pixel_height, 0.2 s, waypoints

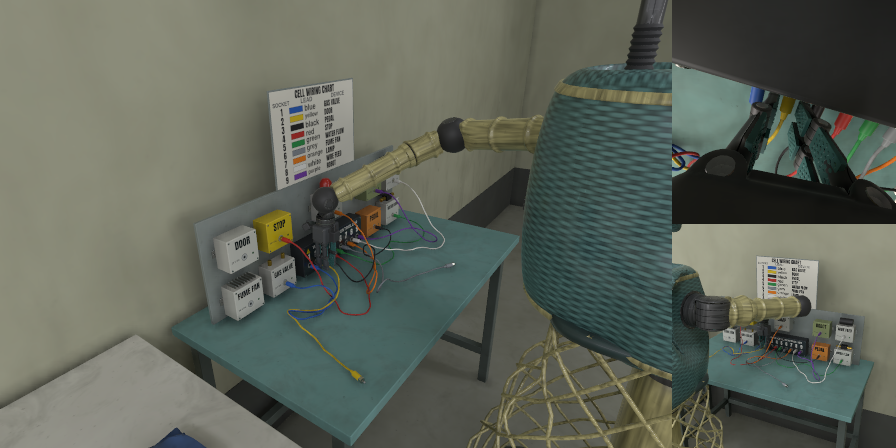R -60 715 1322, -4 100 3, 61 0 80, 24. Base. Camera 775, -1 40 92, 100 3 0

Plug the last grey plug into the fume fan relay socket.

R325261061 B500500500
